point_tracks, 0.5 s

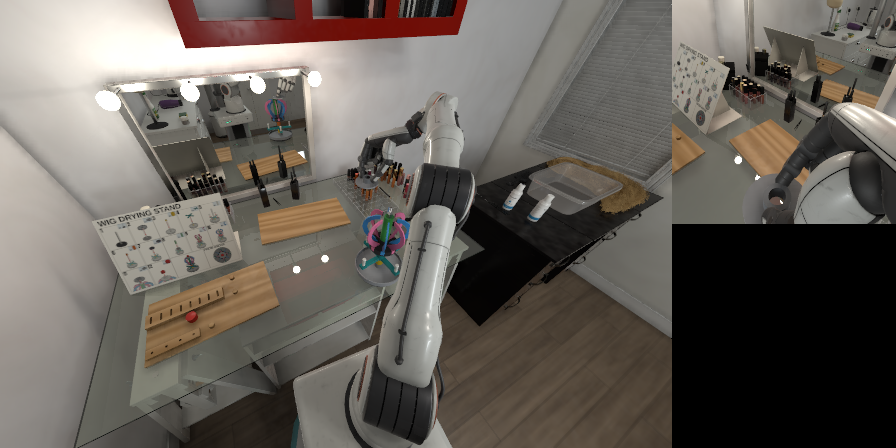R 116 -175 806, -32 88 34, -76 -45 46, 14, tips 21 42 176, 22 89 178, 9 64 89, -14 61 80, -31 60 72. Base. Camera 802, 0 -72 -69
0: (380.3, 140.8, 0.765)
1: (371.1, 176.1, 0.798)
2: (363.4, 172.8, 0.814)
3: (0.021, 0.042, 0.176)
4: (0.022, 0.089, 0.178)
5: (0.009, 0.064, 0.089)
6: (-0.014, 0.061, 0.080)
7: (-0.031, 0.060, 0.072)
base: (0.000, 0.000, 0.000)

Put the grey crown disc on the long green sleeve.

0: (416.2, 149.6, 0.707)
1: (403.2, 186.7, 0.742)
2: (397.7, 184.4, 0.752)
3: (0.024, 0.072, 0.166)
4: (0.027, 0.061, 0.167)
6: (-0.015, 0.060, 0.080)
